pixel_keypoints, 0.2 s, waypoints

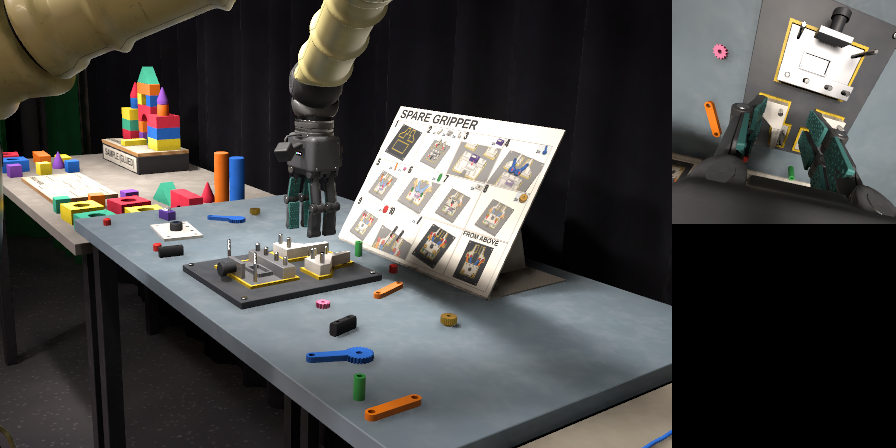R -43 -4 1254, -5 97 23, -57 -22 79, 53. Base. Camera 408, 2 -97 -25

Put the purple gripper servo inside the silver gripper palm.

R443364564448469560427458557 B500500499
